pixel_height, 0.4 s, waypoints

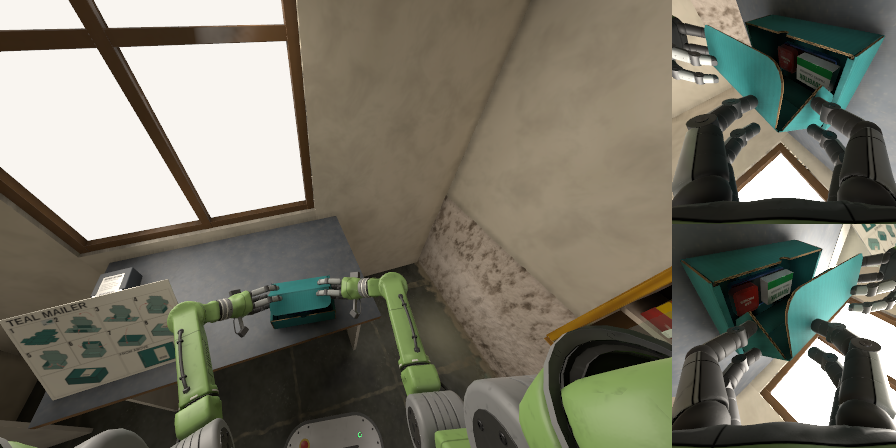R -31 732 402, -78 57 27, -63 -74 -24, 59, tips 19 -37 147, 18 38 147, -18 37 147, -18 -37 147. L -225 729 371, 63 58 51, -67 74 -2, 58, tips 18 37 147, 18 -37 147, -18 -37 147, -18 37 147. Base. Camera 892, 0 70 71, 100 0 0

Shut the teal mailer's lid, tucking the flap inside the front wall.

R326289160500500500497t499500500i500498500m500500500r500500500 L264284203456473504501t500501500i500501500m500499500r500500500 B500500500
